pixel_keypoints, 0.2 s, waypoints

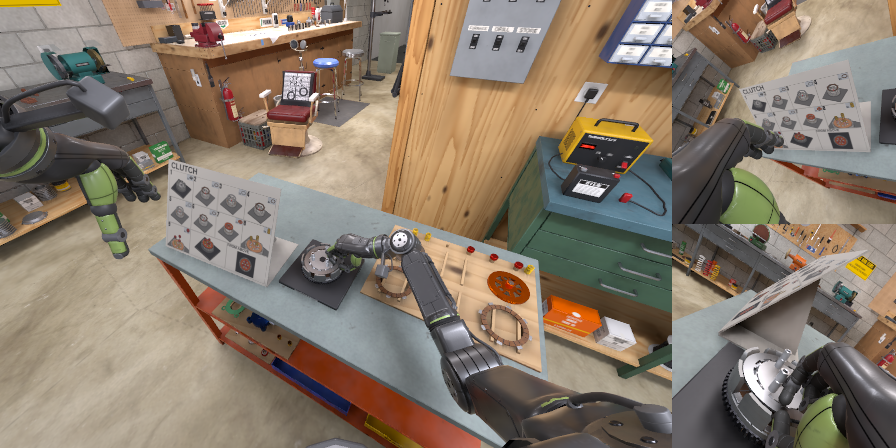R 0 121 748, -42 63 65, -81 -58 5, 1, tips 18 34 106, 19 56 110, 7 44 67, -10 42 60, -21 40 54. L -277 -8 350, 0 74 67, 22 65 -72, 96, tips 15 12 123, 21 -106 124, 4 -106 125, -13 -107 122, -28 -104 102. Base. Camera 657, 0 -74 -67

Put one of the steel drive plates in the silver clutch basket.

R518524500501561500497557500t500500499i501496496m500500501r500499501l500500501 L241363500 B500500500
